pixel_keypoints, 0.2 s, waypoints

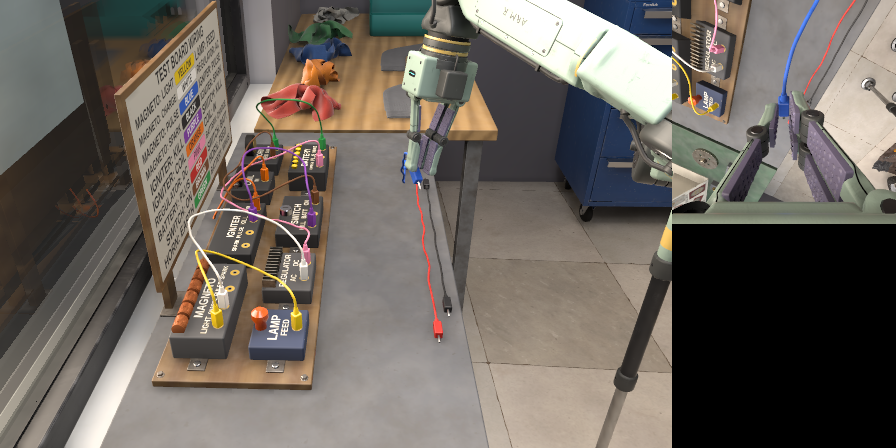R 123 -95 882, -16 91 39, 93 1 37, 11. Base. Camera 594, -2 -85 -52

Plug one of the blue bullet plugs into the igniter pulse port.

R591247485560367498572369496
